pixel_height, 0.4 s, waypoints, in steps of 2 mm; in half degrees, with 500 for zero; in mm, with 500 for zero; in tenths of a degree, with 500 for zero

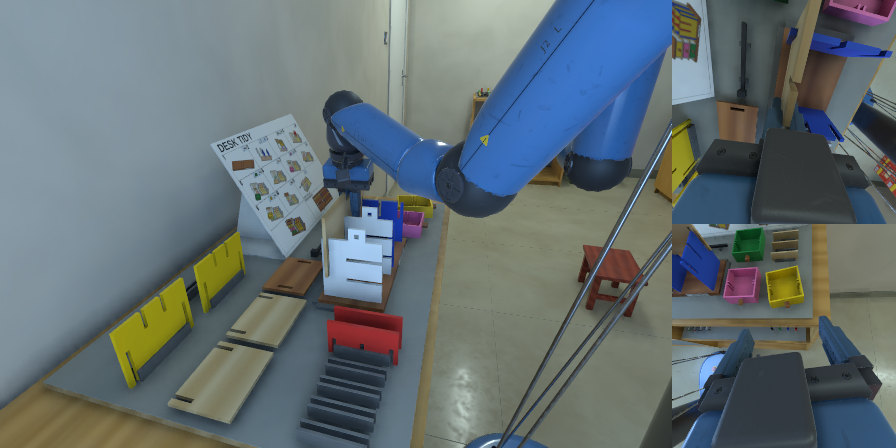R 384 288 990, -76 64 11, 13 -1 99, 94. L 22 322 752, 5 99 15, 95 0 -30, 10. Base. Camera 1267, -1 42 91, 100 4 0

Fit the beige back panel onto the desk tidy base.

R481162489 L350218467498500501490 B500500500
